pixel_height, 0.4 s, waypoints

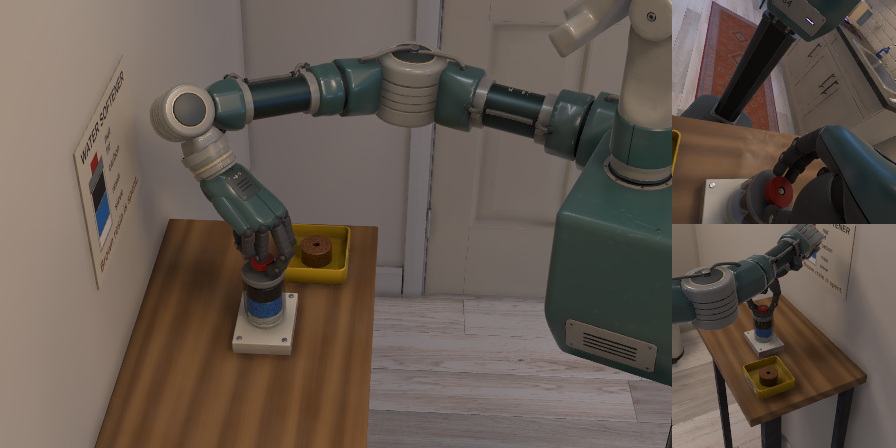R -99 859 1080, 1 100 0, 82 -1 -57, 29, tips 15 25 124, 23 69 125, 6 69 125, -10 40 66, -22 39 59. Base. Camera 985, 0 60 80, 100 0 0

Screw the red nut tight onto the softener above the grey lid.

R261256127500511500471t504530489i499485496m499486494r500500497l501500498 B500500500
